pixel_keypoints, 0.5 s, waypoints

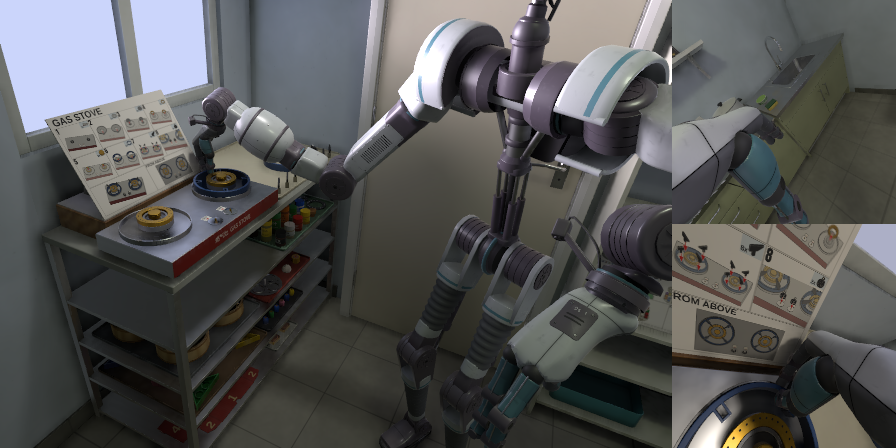R -442 -189 1560, 7 93 35, -65 -23 73, 4, tips 21 44 153, 30 68 154, 6 69 154. L 233 227 567, -7 86 50, 81 -24 53, 119, tips 22 14 152, 30 -130 154, 6 -130 154. Base. Camera 755, 7 -86 -50

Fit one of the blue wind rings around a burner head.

R367362497375415494370413501t500493499i500509500m500507500 L712661500
